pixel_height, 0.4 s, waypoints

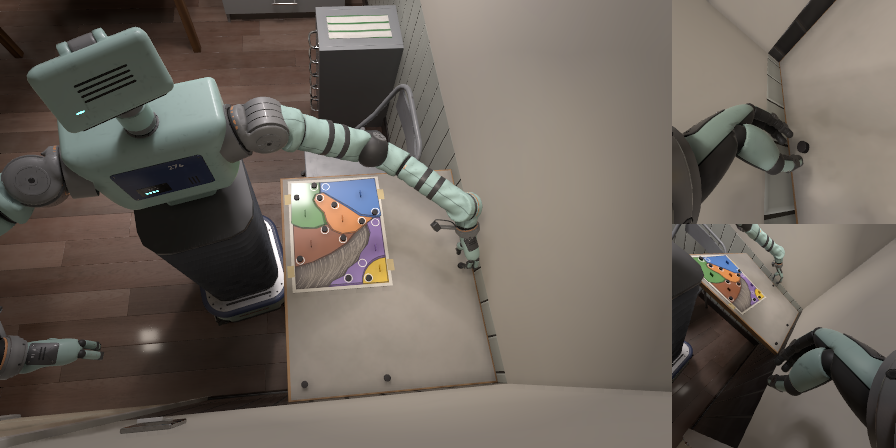R -436 778 39, 0 100 0, 100 0 4, 15, tips 13 25 105, 18 53 105, 3 54 105. L 425 1088 323, 9 100 2, -45 2 89, 26, tips 13 -20 105, 20 -58 106, 5 -59 105. Base. Camera 1137, 4 93 36, 100 -4 0

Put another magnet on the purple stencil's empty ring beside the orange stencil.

R086350359500500500499t500501500m500500500 L465260041501504498501t500501500i500499500m500500500 B500500500
